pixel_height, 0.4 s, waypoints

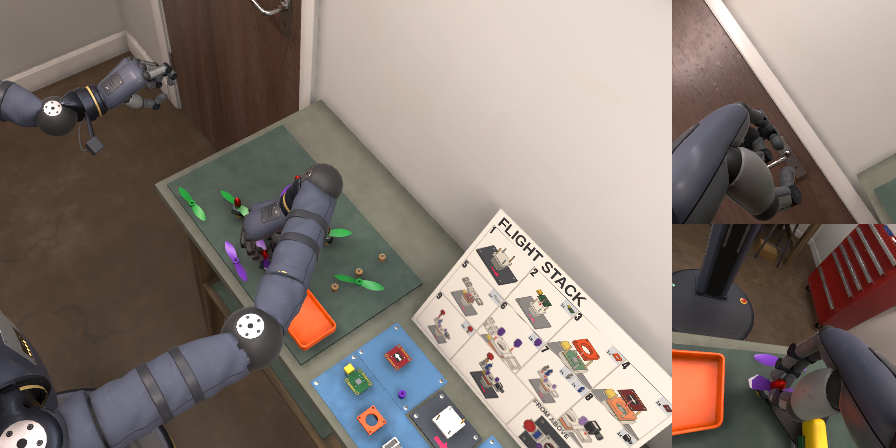R -66 1183 688, 0 100 0, -99 0 -12, 7, tips 15 35 125, 24 58 126, 6 57 126, -10 43 56, -22 42 51. L -262 1037 968, 68 59 44, -49 81 -32, 11, tips 17 -28 107, 18 -65 107, 6 -44 74, -10 -40 66, -21 -39 60. Camera 1246, 5 84 54, 100 -6 0

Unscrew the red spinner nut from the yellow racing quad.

R264252063500582500510t500495500i500505500m500506500r500500500l501500500 L170088210500500500501t500500500i500500500m500500500r500500499l501500499
